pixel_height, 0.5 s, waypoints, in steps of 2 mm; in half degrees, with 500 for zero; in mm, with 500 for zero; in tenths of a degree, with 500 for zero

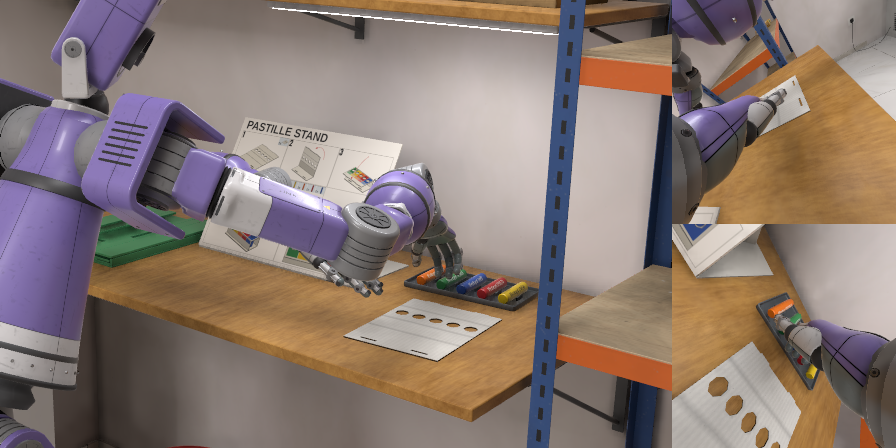R 208 657 1966, 24 95 -20, 33 11 94, 0, tips 64 96 79, 23 80 105, 5 84 111, -13 78 106. L -9 667 1897, 8 100 -6, -90 9 42, 28, tips 56 -104 74, 26 -140 101, 5 -154 102, -18 -145 98. Base. Camera 1561, 1 27 96, 100 -2 0

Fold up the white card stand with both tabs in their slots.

R441283450500498498500t499500500i500500500m500500500r500500499 L323313436500516499500t500500500i501497496
